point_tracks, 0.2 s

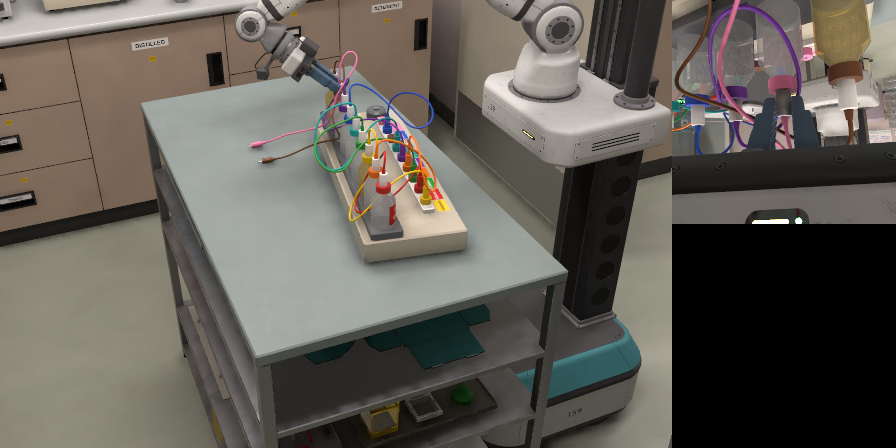R 0 -307 1840, 80 56 21, 16 -54 82, 14. Base. Camera 924, -3 -83 -55
0: (290.4, 51.2, 1.814)
1: (333.6, 87.0, 1.826)
2: (336.0, 80.7, 1.854)
base: (0.000, 0.000, 0.000)

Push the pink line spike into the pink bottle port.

0: (291.0, 51.0, 1.814)
1: (333.4, 88.4, 1.820)
2: (336.9, 79.4, 1.860)
